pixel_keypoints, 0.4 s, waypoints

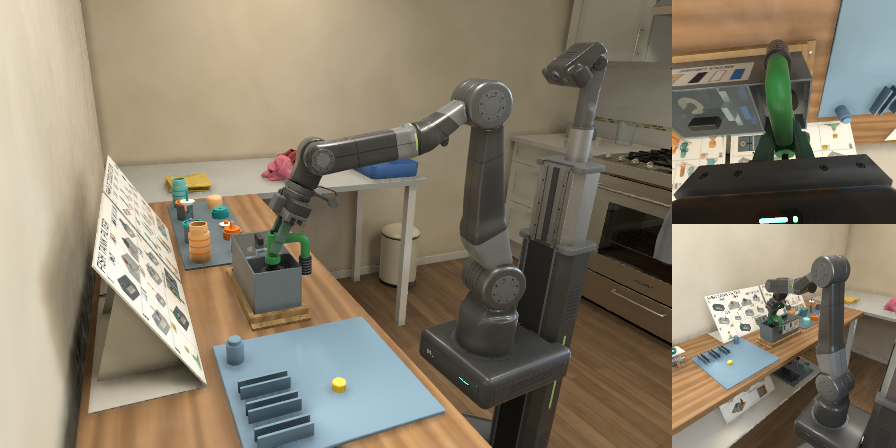R -141 49 1064, -43 89 14, 39 32 -86, 23. Base. Camera 573, 3 -94 -34

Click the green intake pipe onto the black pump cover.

R459469506435538496439543515 B500500500
